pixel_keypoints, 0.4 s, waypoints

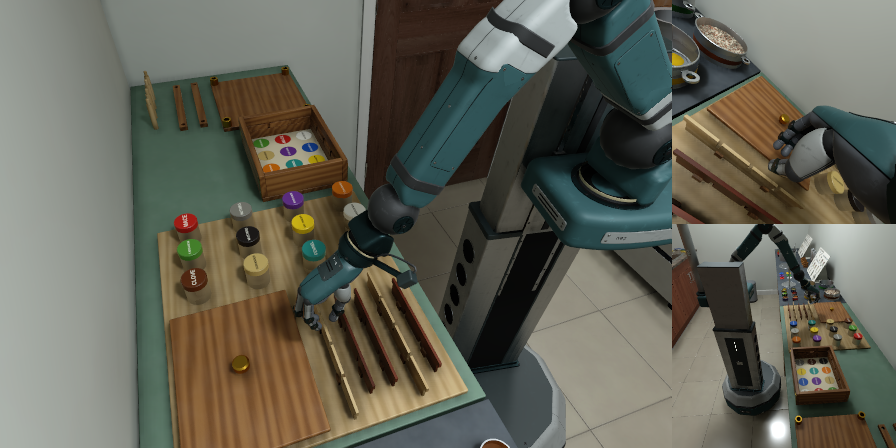R -19 161 765, 0 72 70, -95 22 -23, 15, tips 15 32 124, 24 62 126, 6 62 125. Base. Camera 767, 1 -72 -70

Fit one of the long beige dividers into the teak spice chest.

R487569503498632503477641501t500500500i500500500m500500500 B513500511
